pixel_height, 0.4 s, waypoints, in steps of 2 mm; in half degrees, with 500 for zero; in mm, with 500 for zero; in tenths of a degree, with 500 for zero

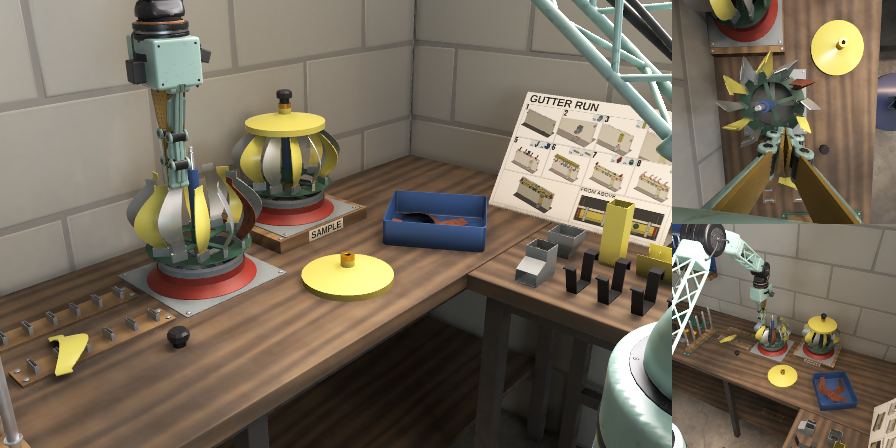R -286 360 1105, 0 100 0, 60 0 -80, 0. Base. Camera 1371, 0 38 92, 100 1 0

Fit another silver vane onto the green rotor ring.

R176178503501500501500 B500500500
